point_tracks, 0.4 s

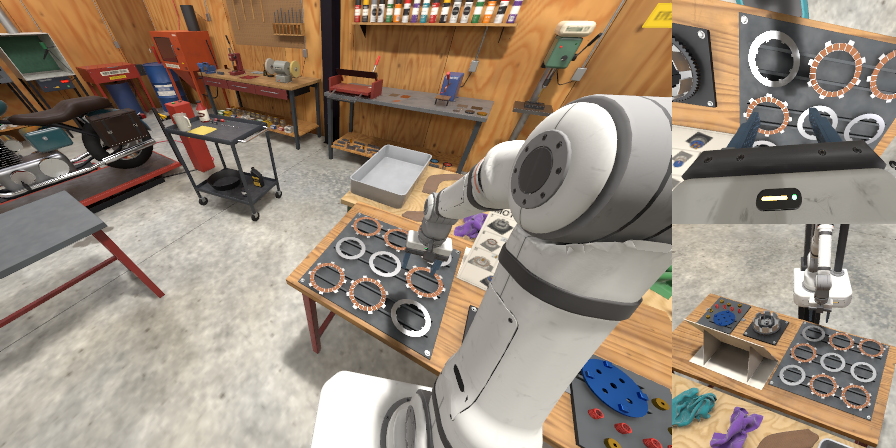R 250 130 675, 0 74 67, -95 -21 23, 71. Base. Camera 1584, 0 -74 -68
0: (429.2, 238.4, 0.595)
1: (433.8, 270.0, 0.665)
2: (402.5, 262.4, 0.685)
base: (0.000, 0.000, 0.000)

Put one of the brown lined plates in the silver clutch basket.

0: (434.8, 246.3, 0.676)
1: (438.4, 274.8, 0.743)
2: (410.6, 265.4, 0.771)
base: (-0.001, 0.000, 0.000)
